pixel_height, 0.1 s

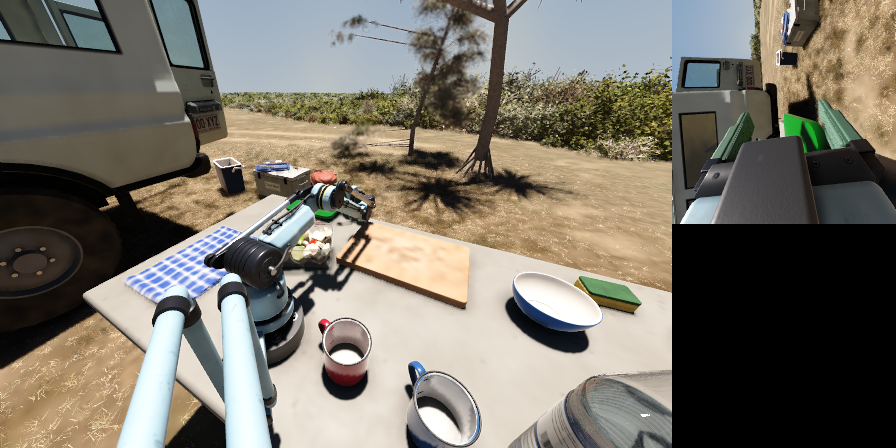R 24 430 978, -50 21 84, 31 95 -5, 94. Camera 489, 0 52 85, 100 0 0

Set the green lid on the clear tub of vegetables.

R340191069502502506500
